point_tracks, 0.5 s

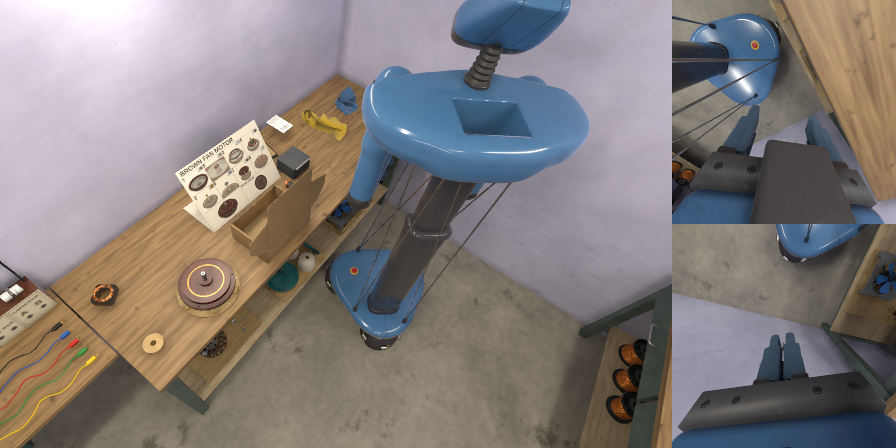R 690 -284 1843, -12 55 82, -97 -22 1, 8. L 211 -246 1746, -12 55 83, -19 -83 53, 68. Base. Camera 1380, 11 -55 -83
0: (484.1, 148.9, 1.744)
1: (476.0, 166.8, 1.843)
2: (470.5, 165.5, 1.843)
10: (385.4, 152.9, 1.646)
11: (377.3, 164.0, 1.769)
12: (381.9, 178.0, 1.723)
base: (0.000, 0.000, 0.000)

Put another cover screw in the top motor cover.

0: (466.2, 152.7, 1.713)
1: (458.1, 170.5, 1.812)
2: (454.1, 169.6, 1.812)
10: (363.5, 144.1, 1.643)
11: (358.4, 159.4, 1.753)
12: (359.2, 165.7, 1.732)
